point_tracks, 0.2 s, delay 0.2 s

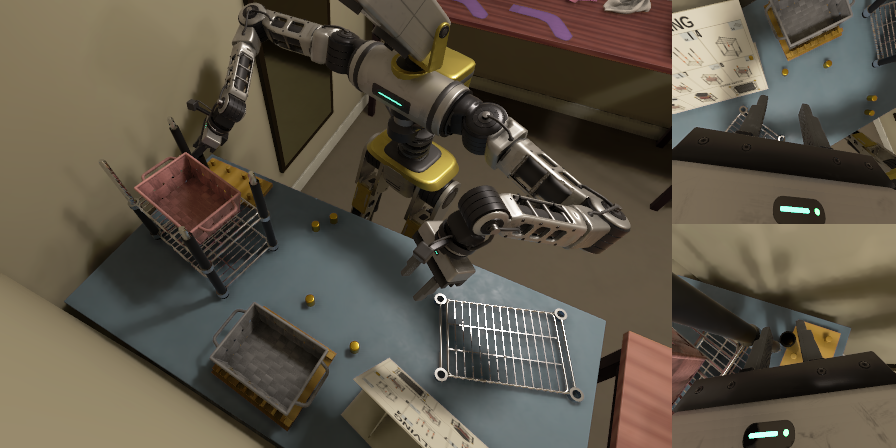R -431 -229 1155, -69 44 57, -5 -82 57, 34. L 150 112 716, -37 64 68, -33 -77 55, 44. Base. Camera 986, -2 -57 -82
0: (215.2, 126.2, 1.086)
1: (194.0, 155.2, 1.140)
2: (196.8, 142.9, 1.170)
10: (449.3, 244.1, 0.635)
11: (405.9, 267.8, 0.733)
12: (420.9, 296.5, 0.698)
base: (0.000, 0.000, 0.000)

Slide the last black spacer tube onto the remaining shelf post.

0: (218.3, 134.6, 1.113)
1: (197.5, 162.6, 1.167)
2: (200.2, 150.3, 1.197)
10: (449.3, 244.2, 0.634)
11: (406.0, 267.8, 0.733)
12: (420.9, 296.6, 0.698)
